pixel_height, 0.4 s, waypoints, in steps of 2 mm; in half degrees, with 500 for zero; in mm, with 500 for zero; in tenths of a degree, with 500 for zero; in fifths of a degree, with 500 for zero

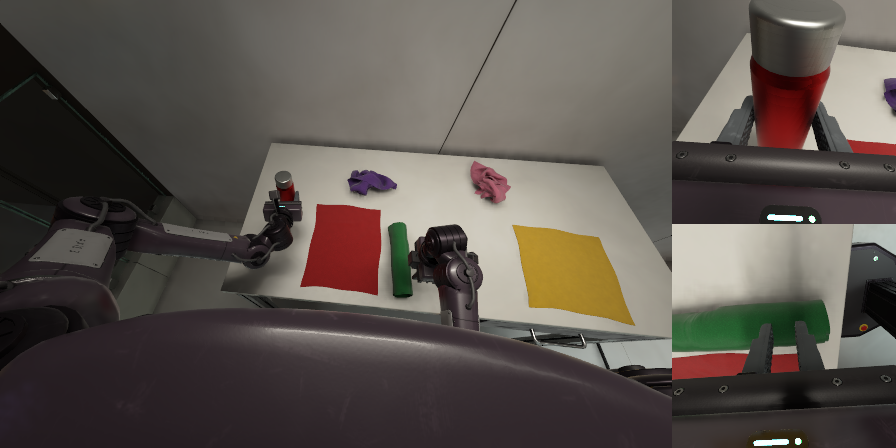R 235 658 217, 0 100 1, -9 1 -100, 22. L -165 631 475, -5 38 92, 100 4 4, 55. Base. Head 5 60. Camera 1640, 0 87 50, 100 0 0

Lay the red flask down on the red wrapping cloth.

R415271491 L293199508471533531493 B500500500 E501500
